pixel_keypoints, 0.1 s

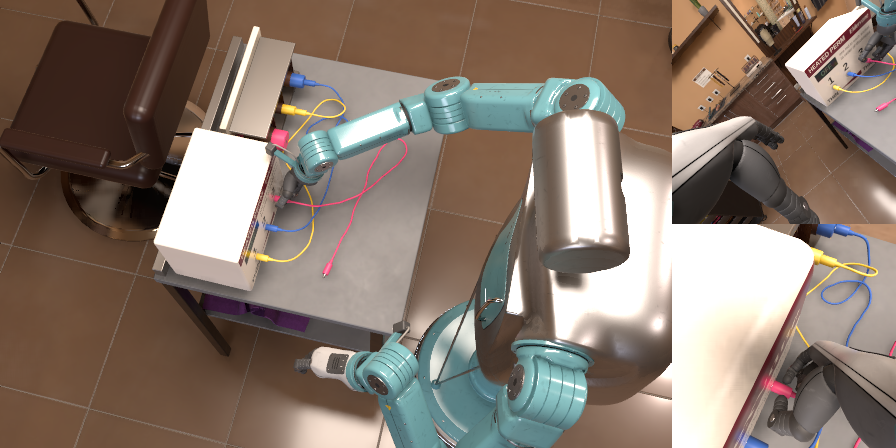R -123 -45 1750, -50 75 44, 23 -37 90, 10, tips 15 29 106, 18 63 108, 6 45 64. L 0 267 1429, 6 37 93, 97 20 -14, 96, tips 15 12 123, 21 -106 124, 4 -106 125. Base. Camera 1655, -4 -37 -93

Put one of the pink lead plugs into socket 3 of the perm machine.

R471404499442471497447463501t502498501i499503500m500500506 L494696500 B500500500
